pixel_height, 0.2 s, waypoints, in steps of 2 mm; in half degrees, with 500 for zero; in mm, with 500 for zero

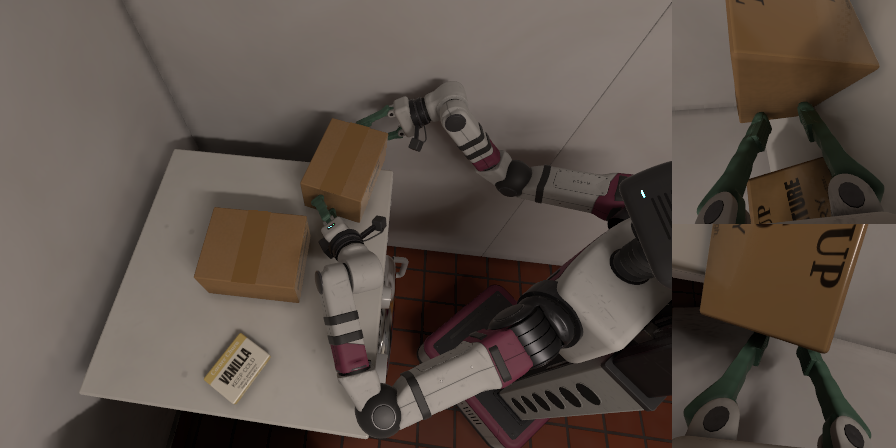R 53 792 655, -89 45 -4, -45 -87 17, 36. L -45 795 445, -36 37 86, 47 87 -18, 36. Camera 1700, -2 89 46, 100 3 0

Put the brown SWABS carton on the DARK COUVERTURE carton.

R364127466497495502500 L325200465501502500500
